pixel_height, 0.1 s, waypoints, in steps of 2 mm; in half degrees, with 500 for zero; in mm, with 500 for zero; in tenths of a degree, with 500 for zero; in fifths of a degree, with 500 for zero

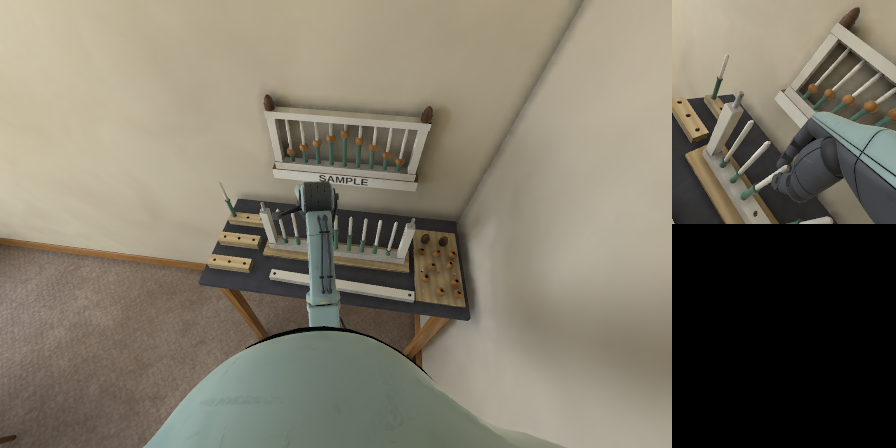R -90 678 552, -1 100 6, -21 -6 98, 1, tips 19 40 149, 22 67 150, 8 54 76, -13 52 68. Base. Head -9 53. Camera 1687, 0 79 61, 100 0 0

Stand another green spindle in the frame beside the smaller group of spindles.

R306213509500499499506t500495500i499506500m500499501r500500502 B500500500 E500500
